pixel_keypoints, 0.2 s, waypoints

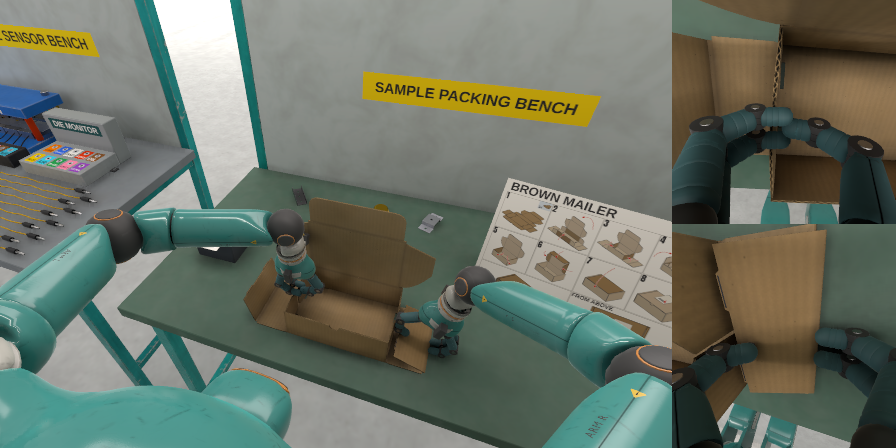R 182 264 826, -30 65 70, 89 45 -3, 49, tips 0 -32 129, 12 34 130, -12 34 130. L -83 163 879, 6 67 74, 95 19 -25, 0, tips 0 7 128, 12 -1 127, -12 -1 126. Base. Camera 752, -1 -76 -65

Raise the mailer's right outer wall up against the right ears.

R608634496565658494589679499t500498501i500496501m500497501 L458564516468608514461605514t500499501i500498503m500499504 B500500500
